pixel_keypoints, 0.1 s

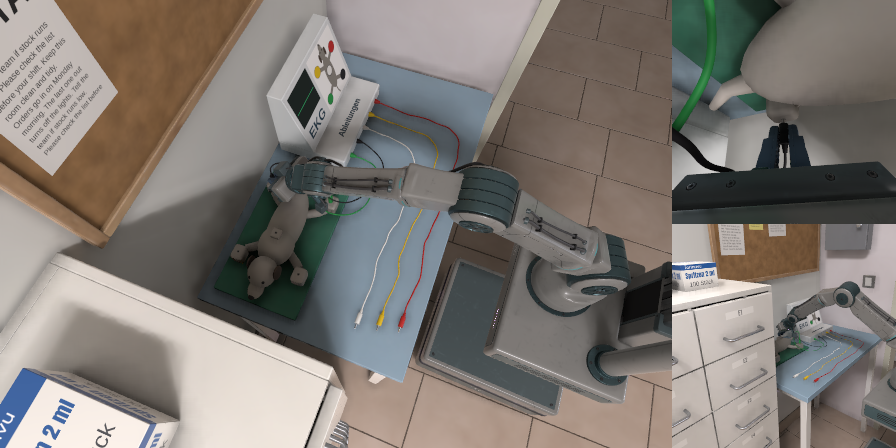R -158 -118 1086, -55 -10 83, -60 74 -30, 11. Base. Camera 1022, -3 -39 -92

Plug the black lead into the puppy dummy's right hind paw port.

R460436512441431510437439513 B500500500
